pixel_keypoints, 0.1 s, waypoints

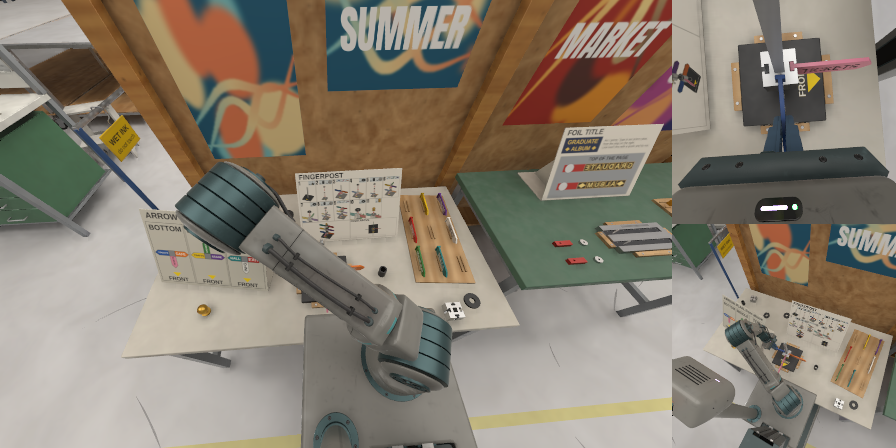R -127 159 794, 41 54 74, 8 79 -61, 5. Base. Camera 833, 0 -61 -80

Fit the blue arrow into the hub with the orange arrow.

R445547515464566510463571518
